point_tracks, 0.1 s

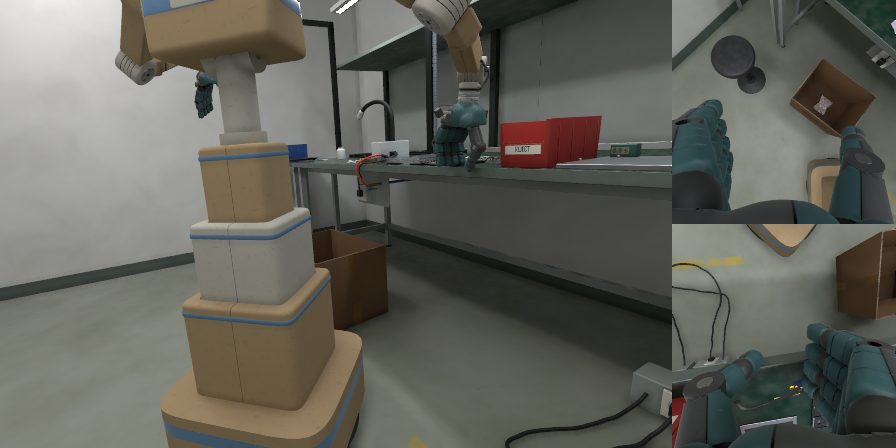R 393 -201 1121, -2 94 33, -37 -31 88, 59, tips 0 -44 180, 43 41 183, 14 41 183, -14 41 183, -43 41 183. L -524 -534 1622, 20 77 60, 95 0 -31, 156, tips 0 97 180, 43 -93 183, 14 -93 183, -14 -93 183, -43 -93 183. Camera 858, -7 -97 -22
0: (464.2, 120.4, 1.081)
1: (467.6, 161.7, 1.086)
2: (450.8, 157.8, 1.155)
3: (0.000, -0.044, 0.180)
4: (0.043, 0.041, 0.183)
5: (0.014, 0.041, 0.183)
6: (-0.014, 0.041, 0.183)
7: (-0.043, 0.041, 0.183)
10: (210.1, 80.0, 1.550)
11: (237.4, 104.6, 1.595)
12: (204.8, 108.5, 1.650)
13: (0.000, 0.097, 0.180)
14: (0.043, -0.093, 0.183)
15: (0.014, -0.093, 0.183)
16: (-0.014, -0.093, 0.183)
17: (-0.043, -0.093, 0.183)

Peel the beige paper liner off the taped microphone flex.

0: (466.8, 120.3, 1.076)
1: (470.3, 161.9, 1.081)
2: (453.2, 157.9, 1.150)
10: (210.2, 80.0, 1.550)
11: (237.5, 104.6, 1.595)
12: (204.8, 108.6, 1.650)
